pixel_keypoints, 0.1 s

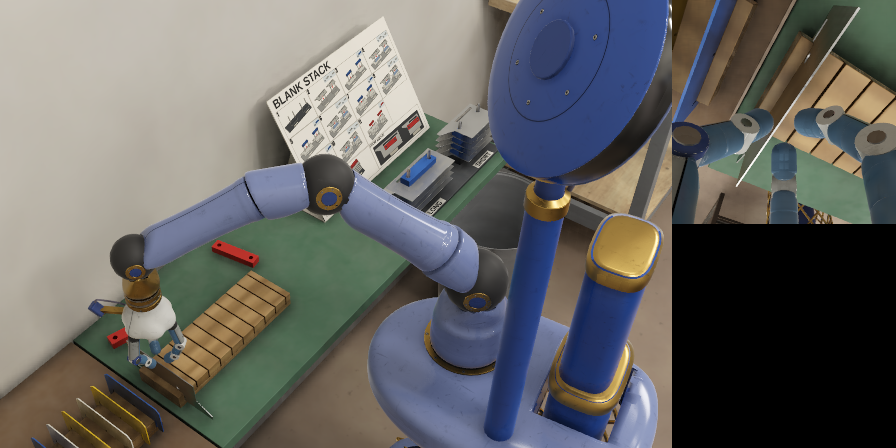R -317 234 1590, 2 72 69, 60 -56 57, 18, tips 0 -17 147, 15 8 147, -15 9 147. Base. Camera 1379, -1 -72 -70

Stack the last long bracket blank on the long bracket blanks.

R313630503317705504330687502t500500499i500500500m500500500 B500500500
